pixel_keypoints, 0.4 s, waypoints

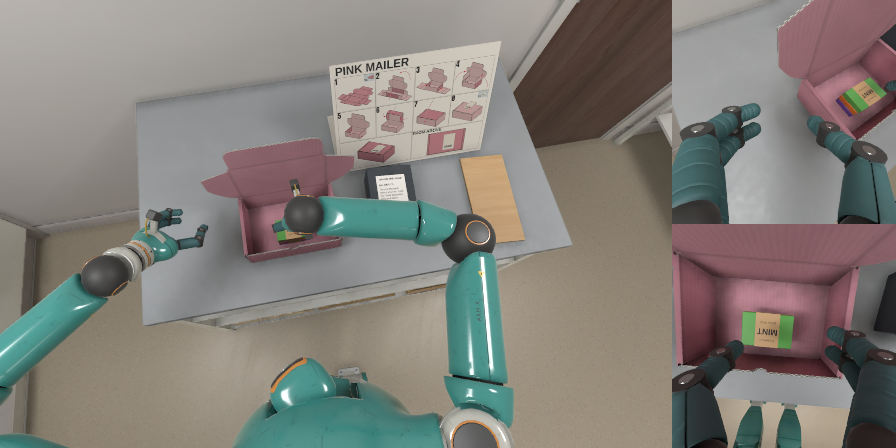R -81 -8 915, -10 3 99, 95 -30 10, 89, tips 0 -53 146, 12 53 147, -12 53 147. L -335 -1 869, 28 -39 88, 91 39 -12, 50, tips 0 34 145, 12 -33 146, -12 -33 146. Base. Camera 1852, 1 -31 -95

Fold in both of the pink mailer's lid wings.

R486501475459507476497480478t500504500i500494500m500494500 L316532500t500500500i500500500m500500500 B500500500
